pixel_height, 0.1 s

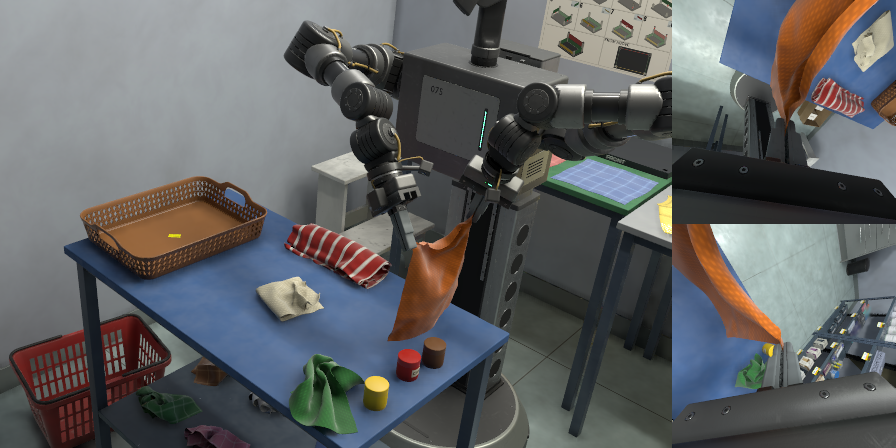R 183 687 1245, 35 75 -57, 39 -67 -63, 2. L 330 686 1383, -16 93 33, -86 -30 41, 2. Base. Camera 947, 3 47 88, 100 -7 0

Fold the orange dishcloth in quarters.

R407243260500500500499 L473213262500500500498 B500500500
